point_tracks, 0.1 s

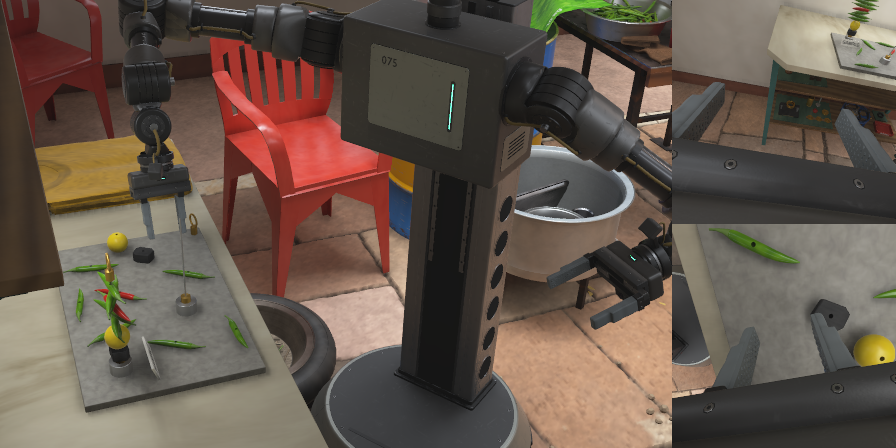R -333 11 1847, 10 96 25, -92 19 -34, 52. L 372 117 1455, -89 42 -16, -36 -45 82, 110. Camera 1040, 2 -86 -52
0: (156.5, 168.9, 1.817)
1: (183.5, 225.2, 1.859)
2: (147.4, 232.1, 1.834)
10: (640.3, 265.5, 1.474)
11: (552.1, 277.8, 1.508)
12: (599.9, 321.2, 1.401)

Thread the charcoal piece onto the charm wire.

0: (153.5, 169.1, 1.828)
1: (179.1, 227.6, 1.854)
2: (142.1, 232.1, 1.837)
10: (640.3, 265.6, 1.474)
11: (552.0, 278.0, 1.508)
12: (599.8, 321.3, 1.401)
